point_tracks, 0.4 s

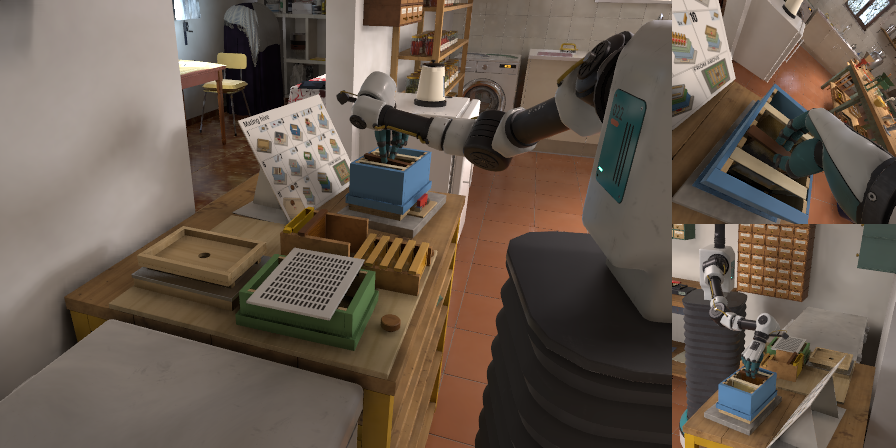R 134 -178 1362, 1 90 43, 46 -39 80, 10, tips 15 34 125, 23 60 125, 5 59 125, -10 43 56, -22 42 51. Base. Camera 572, 1 -91 -42
0: (386.6, 111.8, 1.310)
1: (383.1, 158.2, 1.350)
2: (387.4, 154.9, 1.374)
3: (0.015, 0.034, 0.125)
4: (0.023, 0.060, 0.125)
5: (0.005, 0.059, 0.125)
6: (-0.010, 0.043, 0.056)
7: (-0.022, 0.042, 0.051)
base: (0.000, 0.000, 0.000)

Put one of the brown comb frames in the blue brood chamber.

0: (386.3, 113.3, 1.306)
1: (383.6, 159.1, 1.350)
2: (386.5, 157.0, 1.366)
3: (0.018, 0.061, 0.114)
4: (0.022, 0.048, 0.120)
5: (0.005, 0.048, 0.119)
7: (-0.021, 0.042, 0.051)
